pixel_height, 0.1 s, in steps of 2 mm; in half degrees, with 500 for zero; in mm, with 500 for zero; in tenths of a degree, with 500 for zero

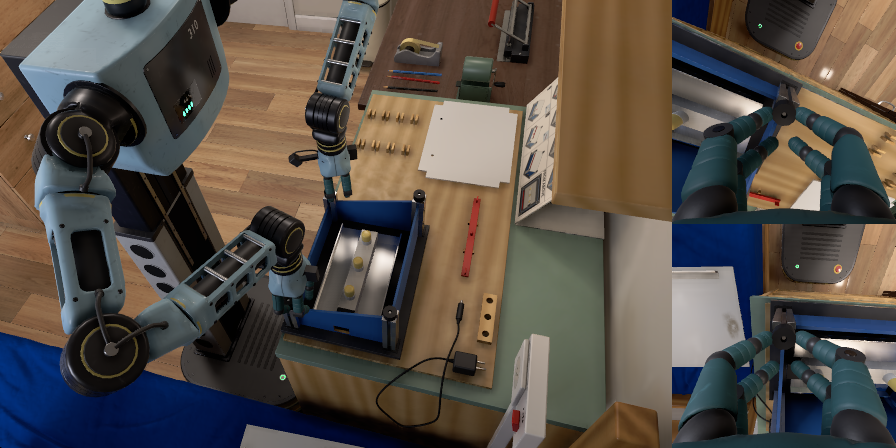R -151 872 487, 0 100 -1, 21 1 98, 20, tips 18 -18 131, 19 19 131, -19 16 130, -19 -13 130. L -73 872 762, 0 100 0, -13 0 99, 19, tips 19 18 131, 19 -18 131, -19 -14 130, -19 13 130. Base. Camera 1793, -7 79 61, 100 9 0

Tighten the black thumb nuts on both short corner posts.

R297300460500499500497t500501500i500499500m500501500r500498500 L337188460500499500485t500497499i501504499m500501499r500499499 B500500500
